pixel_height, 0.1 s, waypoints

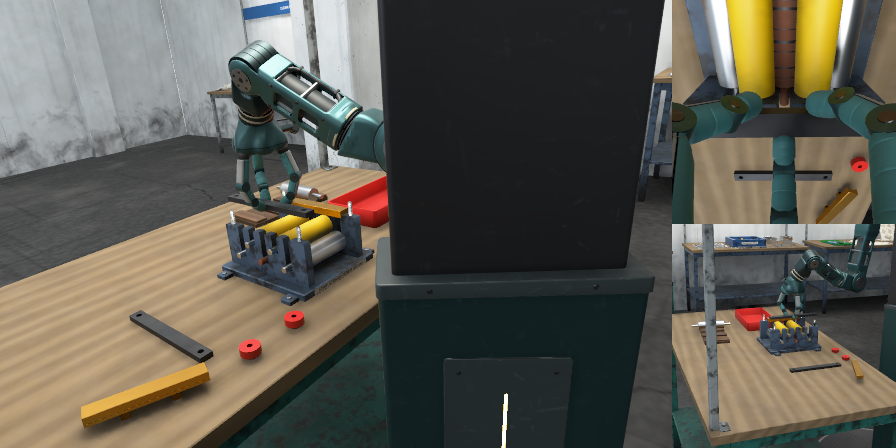R -146 260 819, 1 100 0, 34 0 -94, 33, tips 0 -27 151, 24 14 152, -17 10 150. Base. Camera 411, -3 36 93, 100 9 0

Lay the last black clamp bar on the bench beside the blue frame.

R224257085499500500486t500507498i492495497m518490489 B500500500
